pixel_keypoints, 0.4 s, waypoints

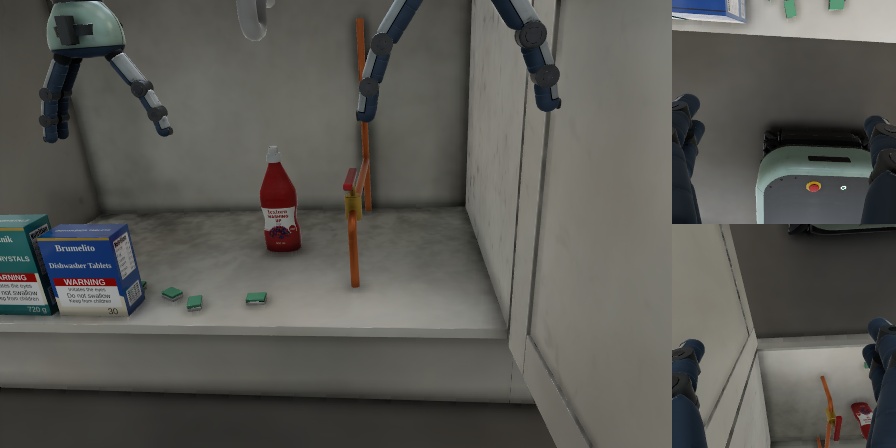R 99 -106 416, 7 93 37, -99 2 14, 126, tips 0 -75 146, 12 74 147, -12 74 147. L -293 -124 639, 7 93 37, 99 -2 -14, 126, tips 0 75 145, 12 -74 147, -12 -74 147. Camera 611, -7 -93 -37

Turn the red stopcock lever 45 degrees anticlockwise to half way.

R620118514 L252225509
